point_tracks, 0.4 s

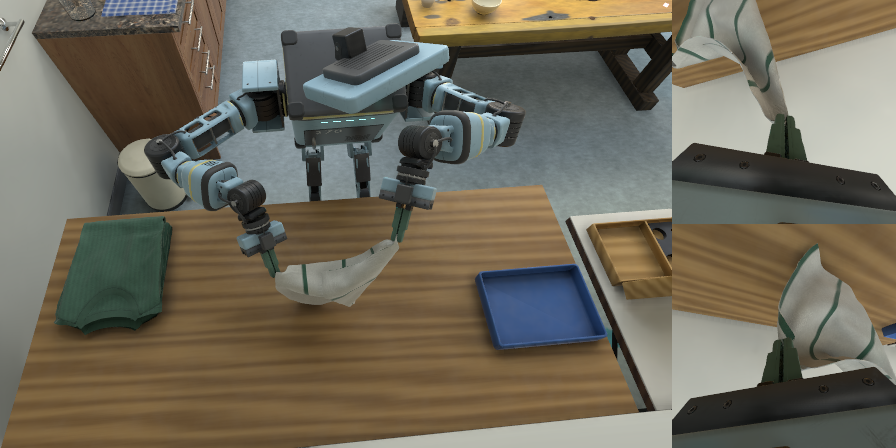R -160 124 1011, 27 91 31, 81 -39 43, 2. L 136 27 860, -21 97 15, 90 25 -37, 2. Base. Camera 1172, 1 -49 -87
0: (258.0, 228.8, 0.973)
1: (269.7, 272.5, 1.006)
2: (277.2, 268.7, 1.016)
10: (409.2, 181.8, 0.842)
11: (401.3, 236.4, 0.856)
12: (391.9, 233.9, 0.864)
base: (0.000, 0.000, 0.000)

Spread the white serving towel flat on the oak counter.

0: (255.5, 223.8, 0.957)
1: (266.4, 268.9, 0.988)
2: (274.0, 264.9, 1.000)
10: (414.1, 181.5, 0.852)
11: (405.3, 235.2, 0.869)
12: (396.5, 233.1, 0.871)
